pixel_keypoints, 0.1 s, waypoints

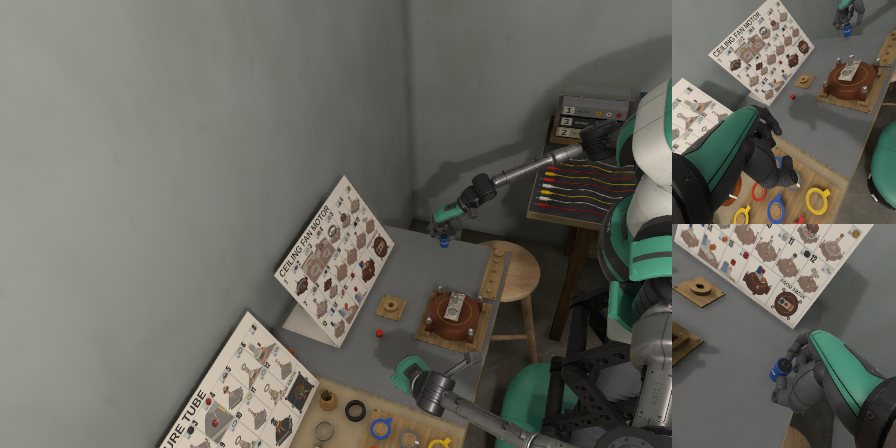R 336 50 1562, 9 81 57, -94 -12 31, 11, tips 17 27 106, 18 64 108, 6 43 69, -9 41 62, -21 40 56. L 194 356 1108, 29 62 73, 51 55 -66, 22, tips 16 -22 107, 17 -72 107, 6 -44 74, -10 -40 66, -22 -39 60. Base. Camera 1235, -13 -71 -70

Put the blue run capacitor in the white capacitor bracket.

R608482451611531454603531451t500502499i501496499m500500500r499501499l500500499 L575705500591749500579728500t500500500i500500500m500500500r500500499l500500500 B500500500
